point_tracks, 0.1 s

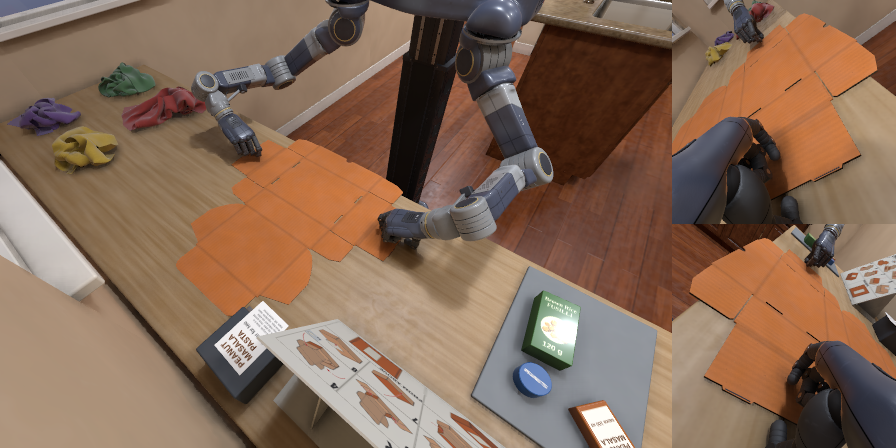R -276 -228 996, 13 68 72, 72 44 -54, 25, tips 16 19 106, 16 75 108, 6 44 74, -10 40 66, -22 39 60. L 154 36 777, -9 55 83, 83 51 -24, 26, tips 16 -19 106, 16 -75 108, 6 -44 74, -10 -40 66, -22 -39 59. Base. Camera 638, -2 -61 -79
0: (238.7, 120.2, 0.909)
1: (247.8, 151.8, 1.008)
2: (255.6, 156.1, 0.983)
3: (0.016, 0.019, 0.106)
4: (0.016, 0.075, 0.108)
5: (0.006, 0.044, 0.074)
6: (-0.010, 0.040, 0.066)
7: (-0.022, 0.039, 0.060)
10: (408.5, 209.7, 0.677)
11: (402.6, 241.5, 0.771)
12: (387.1, 232.4, 0.782)
13: (0.016, -0.019, 0.106)
14: (0.016, -0.075, 0.108)
15: (0.006, -0.044, 0.074)
16: (-0.010, -0.040, 0.066)
17: (-0.022, -0.039, 0.059)
base: (0.000, 0.000, 0.000)

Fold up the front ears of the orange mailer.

0: (239.7, 114.0, 0.895)
1: (248.7, 146.6, 0.994)
2: (256.8, 151.0, 0.968)
3: (0.016, 0.019, 0.107)
5: (0.006, 0.044, 0.075)
7: (-0.021, 0.039, 0.060)
10: (409.5, 201.5, 0.666)
11: (403.4, 234.8, 0.761)
12: (387.6, 225.5, 0.772)
16: (-0.009, -0.040, 0.066)
17: (-0.021, -0.039, 0.059)
